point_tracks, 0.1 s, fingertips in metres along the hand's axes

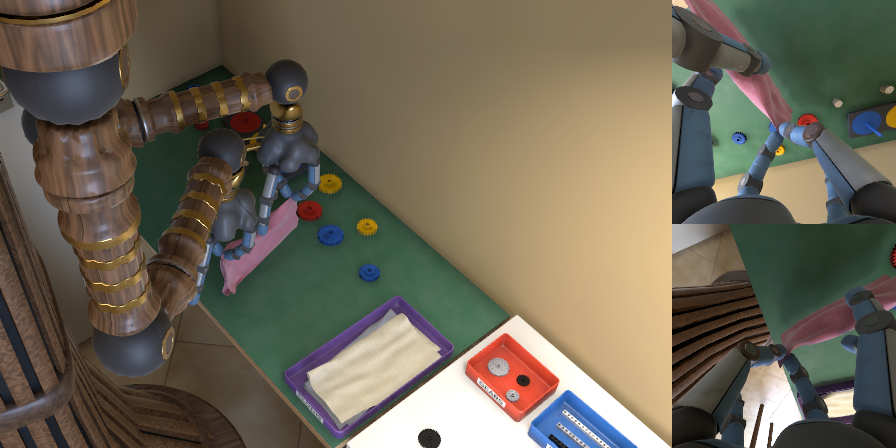R -218 53 1760, -9 62 78, 92 35 -18, 0, tips 0 -9 177, 115 0 177, 0 10 177, -123 0 175. L -96 -67 1870, -2 69 72, -91 -32 28, 0, tips 0 4 177, 115 0 177, 0 -15 177, -116 0 177. Base. Camera 2297, 3 -66 -75
0: (221.8, 211.1, 1.666)
1: (217.8, 248.3, 1.761)
2: (227.0, 252.0, 1.758)
3 thumb: (0.000, -0.009, 0.177)
4 index: (0.115, 0.000, 0.177)
5 middle: (0.000, 0.010, 0.177)
6 ring: (-0.123, 0.000, 0.175)
10: (287.0, 147.1, 1.783)
11: (283.9, 189.2, 1.873)
12: (292.6, 192.2, 1.867)
13 thumb: (0.000, 0.004, 0.177)
14 index: (0.115, 0.000, 0.177)
15 middle: (0.000, -0.015, 0.177)
16 ring: (-0.116, 0.000, 0.177)
base: (0.000, 0.000, 0.000)

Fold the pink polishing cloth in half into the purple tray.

0: (225.6, 212.2, 1.654)
1: (222.0, 249.8, 1.750)
2: (231.2, 253.5, 1.746)
3 thumb: (0.000, 0.000, 0.172)
5 middle: (0.000, -0.004, 0.168)
6 ring: (-0.129, 0.000, 0.170)
10: (291.8, 148.3, 1.771)
11: (289.1, 190.9, 1.861)
12: (297.8, 193.9, 1.855)
13 thumb: (0.000, -0.007, 0.171)
15 middle: (0.000, 0.001, 0.168)
16 ring: (-0.115, 0.000, 0.177)
